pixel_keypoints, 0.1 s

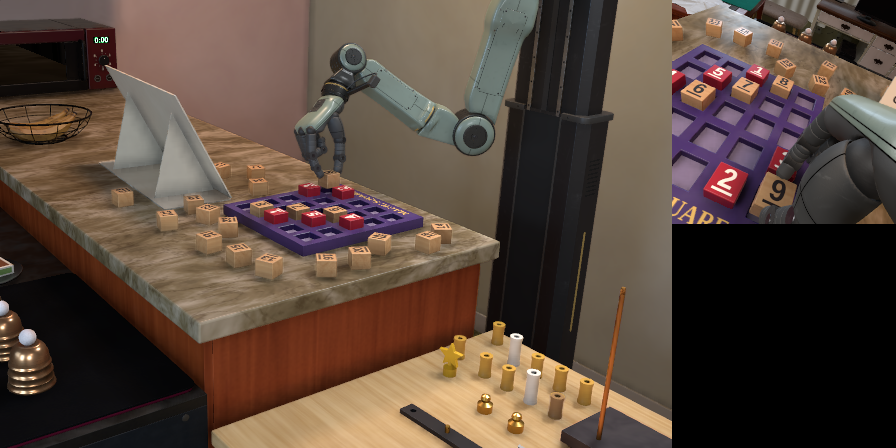R -19 -125 1878, 17 97 15, -80 23 -56, 18, tips 20 29 149, 21 79 150, 9 54 78, -14 50 69. Base. Camera 585, 4 -94 -33

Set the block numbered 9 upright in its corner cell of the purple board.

R481343501494420499487423504t500507499i501493498m500500500r500500500 B500500500
